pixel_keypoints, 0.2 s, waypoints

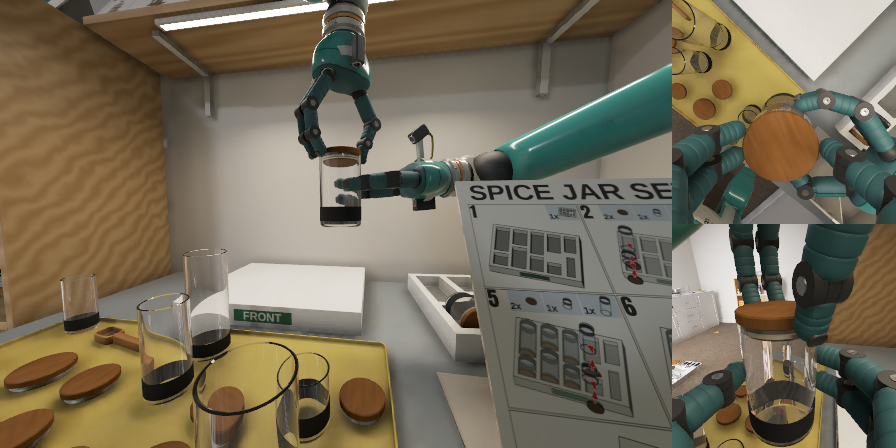R 19 -56 331, -99 10 -13, -14 -9 99, 51, tips 0 -37 145, 12 31 146, -12 30 147. L 7 -108 326, -2 100 7, 85 -2 53, 59, tips 0 37 145, 12 -38 147, -12 -39 147. Base. Camera 237, 0 -100 -8

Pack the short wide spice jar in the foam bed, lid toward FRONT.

R587433500516439524508444480t500540484i500465487m500466487 L506260500529395511475381487t500508501i500494500m500494500 B500500500
